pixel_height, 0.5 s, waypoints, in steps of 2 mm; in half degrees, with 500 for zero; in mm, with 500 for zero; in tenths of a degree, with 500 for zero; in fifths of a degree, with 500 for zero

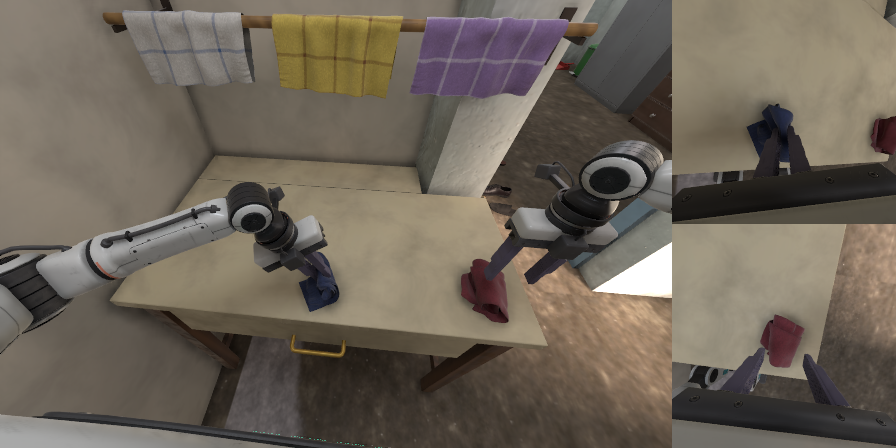R 356 454 262, -1 100 0, 99 1 -10, 71. L -33 509 297, 37 92 10, 89 -39 22, 13. Base. Head 6 49. Camera 1341, 0 75 66, 100 0 0

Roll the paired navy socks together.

R510273444500500500500 L309279408508495471494 B500500500
